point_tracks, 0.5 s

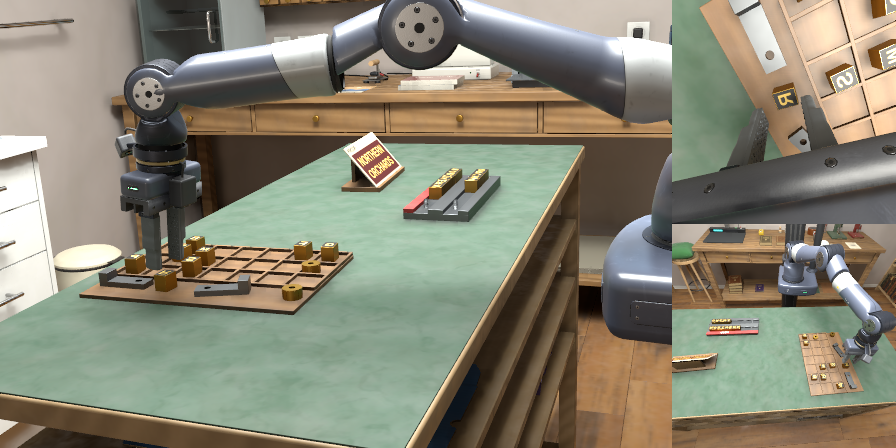R -230 42 1137, -2 95 31, 47 -27 84, 36. Base. Camera 1243, -6 -96 -26
0: (160.3, 167.6, 1.100)
1: (150.6, 260.4, 1.114)
2: (177.1, 248.0, 1.161)
base: (0.000, 0.000, 0.000)

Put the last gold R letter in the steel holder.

0: (161.4, 167.4, 1.102)
1: (151.5, 260.0, 1.116)
2: (178.0, 247.7, 1.163)
